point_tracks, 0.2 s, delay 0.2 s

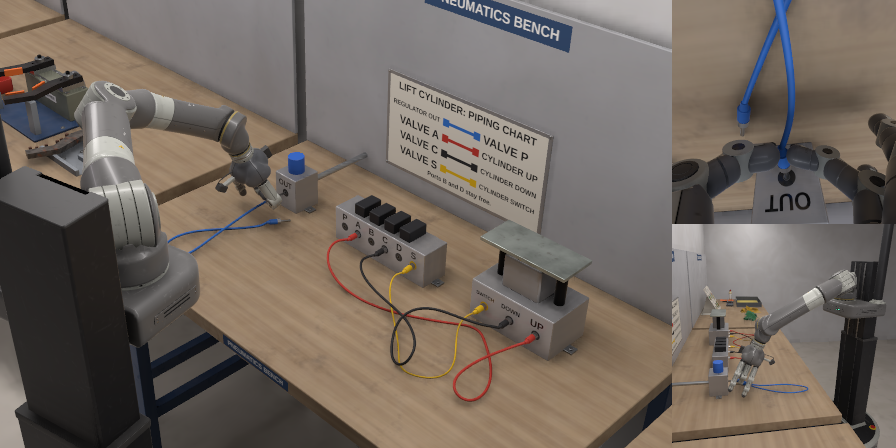R -175 -63 2578, 31 62 72, -56 -50 66, 6, tips 0 -16 159, 30 93 177, 0 13 162, -30 94 177. Base. Camera 1401, 0 -84 -54
0: (250.4, 168.7, 2.491)
1: (270.1, 201.3, 2.570)
2: (265.0, 196.6, 2.586)
3: (0.000, -0.016, 0.159)
4: (0.030, 0.093, 0.177)
5: (0.000, 0.013, 0.162)
6: (-0.030, 0.094, 0.177)
base: (0.000, 0.000, 0.000)

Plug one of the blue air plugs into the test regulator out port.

0: (254.2, 166.4, 2.497)
1: (273.2, 198.5, 2.577)
2: (269.2, 194.8, 2.591)
3: (0.000, -0.009, 0.154)
5: (0.000, 0.000, 0.155)
6: (-0.030, 0.094, 0.176)
base: (0.000, 0.000, 0.001)
